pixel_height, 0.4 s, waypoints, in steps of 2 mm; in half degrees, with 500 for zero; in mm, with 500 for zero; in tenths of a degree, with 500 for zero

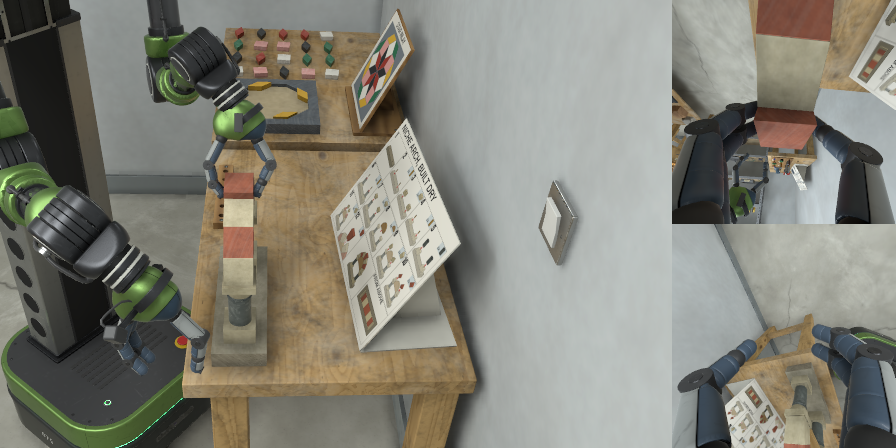R -179 755 633, 20 97 -10, -95 22 21, 61, tips 0 -39 145, 12 38 146, -12 38 146. L -122 720 997, 3 89 -46, 100 1 7, 45, tips 0 31 145, 12 -31 147, -12 -30 147. Base. Camera 1772, 4 62 78, 100 -7 0

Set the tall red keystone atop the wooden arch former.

R169360508500500500501t500500500i500500500m500500500 L238188525499500499506t500504500i500496500m500496500 B500500500
